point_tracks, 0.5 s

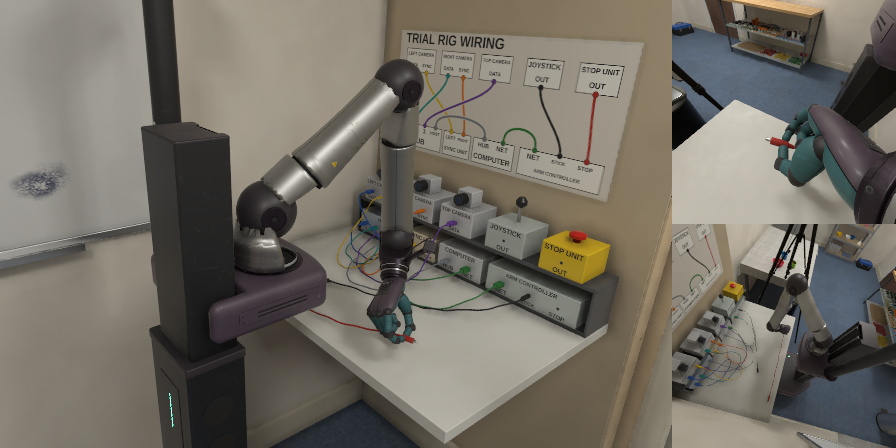R 145 249 1107, 35 94 0, -67 25 -70, 0, tips 17 36 106, 19 56 108, 6 45 62, -10 43 55, -22 42 51. Base. Camera 683, 4 -93 -36
0: (383.8, 287.7, 1.107)
1: (406.4, 339.0, 1.114)
2: (401.0, 342.9, 1.100)
3: (0.017, 0.036, 0.106)
4: (0.019, 0.056, 0.108)
5: (0.006, 0.045, 0.062)
6: (-0.010, 0.043, 0.055)
7: (-0.022, 0.042, 0.051)
base: (0.000, 0.000, 0.000)

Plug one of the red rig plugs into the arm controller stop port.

0: (423.2, 282.0, 1.115)
1: (447.6, 326.6, 1.146)
2: (446.6, 331.4, 1.128)
3: (0.019, 0.048, 0.099)
4: (0.021, 0.044, 0.101)
6: (-0.010, 0.044, 0.055)
7: (-0.021, 0.041, 0.051)
